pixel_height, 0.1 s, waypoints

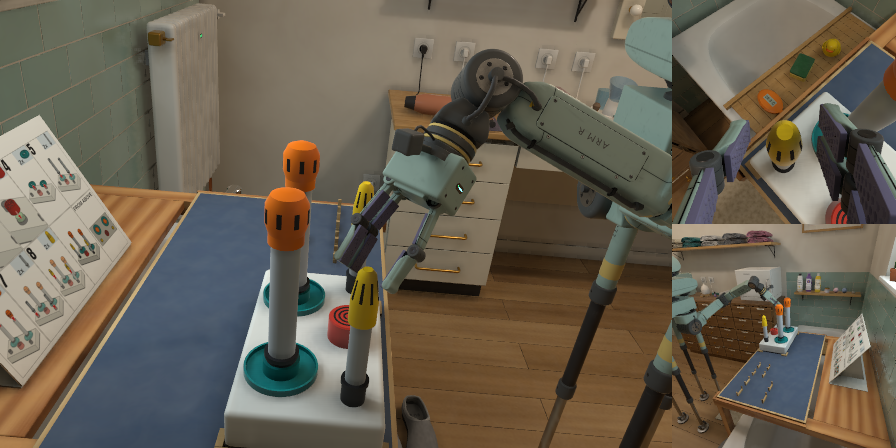R 68 326 540, -48 75 -45, -69 -1 72, 52. Base. Camera 603, 3 46 89, 100 -8 0

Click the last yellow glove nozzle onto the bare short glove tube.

R404227311500501500539 B500500500
